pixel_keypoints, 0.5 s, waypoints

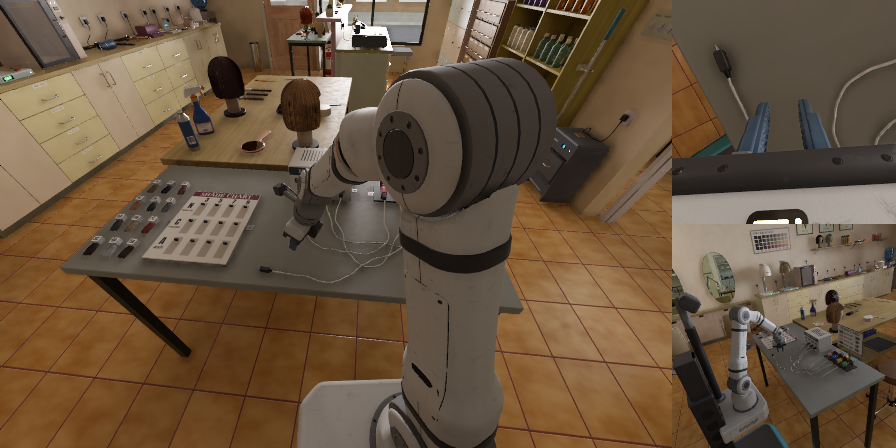R -108 49 711, -30 57 77, 45 -63 64, 29. Base. Camera 609, 0 -72 -69

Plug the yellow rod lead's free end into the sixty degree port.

R435515502425564488432543493 B500500500
